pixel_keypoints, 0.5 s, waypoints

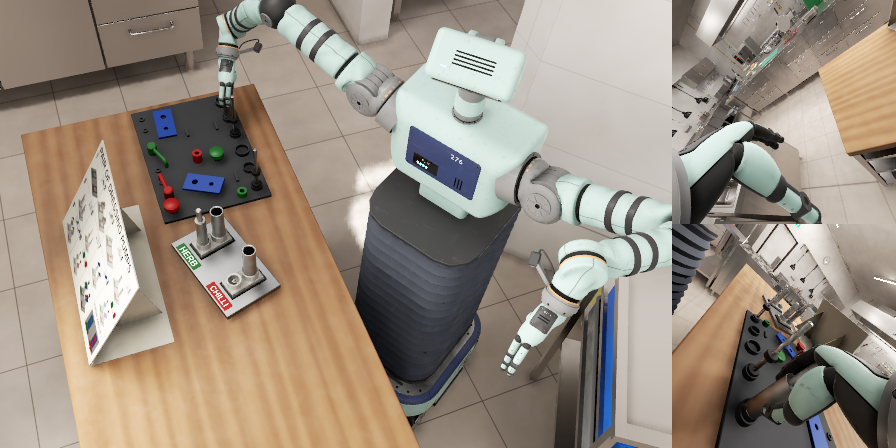R -303 -348 2046, -9 75 66, -13 65 -75, 29, tips 13 17 105, 17 58 105, 3 58 106. L 334 227 1321, -6 59 80, 62 -61 50, 81, tips 13 10 103, 18 -89 104, 3 -90 105. Base. Camera 1544, 6 -59 -81

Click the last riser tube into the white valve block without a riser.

R392257500393310496391318504t500507499i500493499m500494500 L701637500695656500668714500 B500500500
